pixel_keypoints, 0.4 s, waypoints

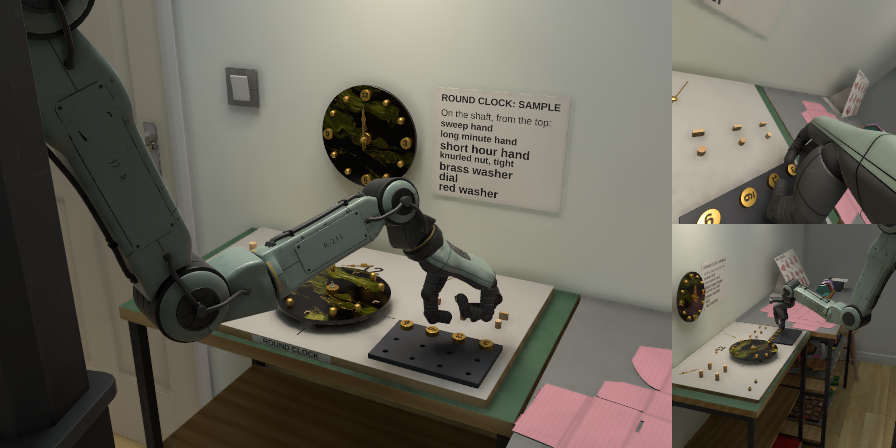R 206 164 1193, 2 92 38, 99 -6 9, 15, tips 22 33 129, 23 80 131, 8 52 89, -13 48 79. Base. Camera 1517, -2 -93 -38

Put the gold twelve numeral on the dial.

R625574510610671510633669510t500500500i500500500m500500500r500500500 B500500500
